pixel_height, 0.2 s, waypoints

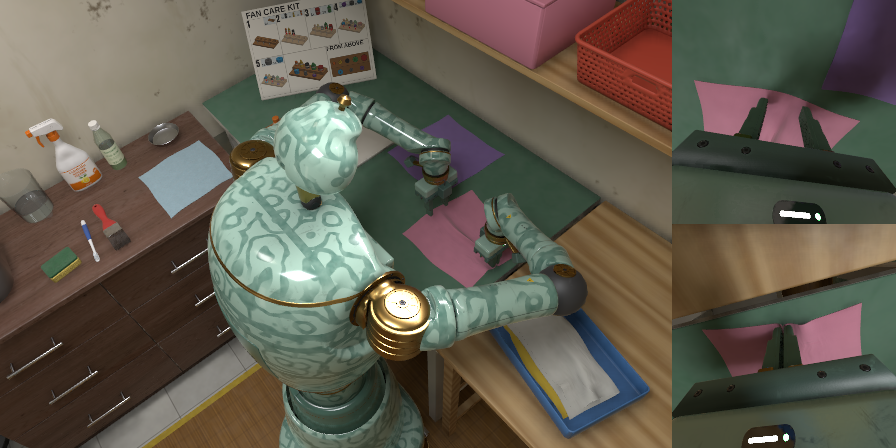R 234 1220 776, -1 100 2, -82 0 -58, 2. L 111 1209 965, 3 100 -3, 82 -1 58, 45. Base. Camera 1237, -11 79 61, 99 14 0

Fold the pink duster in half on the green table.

R493258027500500500499 L436207021 B500500500
